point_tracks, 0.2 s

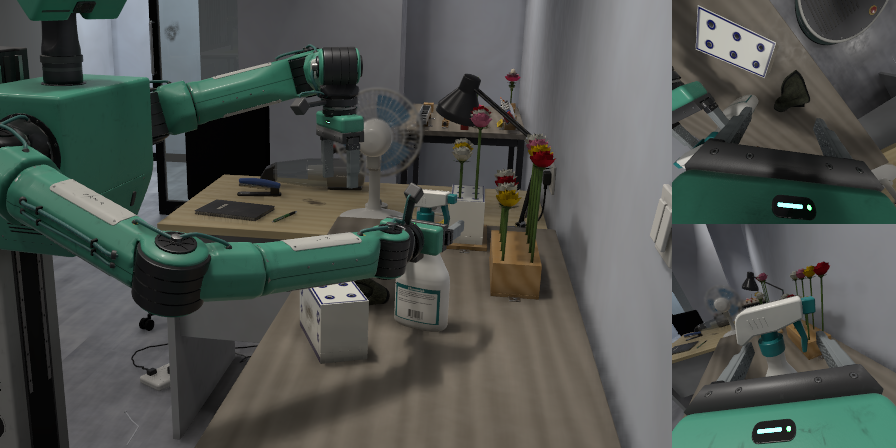R 181 -3 1492, 47 -23 85, 88 15 -45, 92. L 8 -92 1544, 1 96 28, -45 -25 86, 92. Base. Camera 630, 1 -96 -29
0: (406.7, 237.6, 1.390)
1: (404.4, 217.1, 1.517)
2: (460.8, 226.2, 1.467)
10: (338.4, 112.9, 1.510)
11: (326.0, 169.6, 1.592)
12: (352.6, 181.1, 1.496)
base: (0.000, 0.000, 0.000)

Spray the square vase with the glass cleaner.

0: (408.0, 234.8, 1.396)
1: (406.1, 214.7, 1.522)
2: (461.5, 223.7, 1.473)
10: (341.7, 118.1, 1.518)
11: (320.0, 173.6, 1.592)
12: (357.7, 185.9, 1.514)
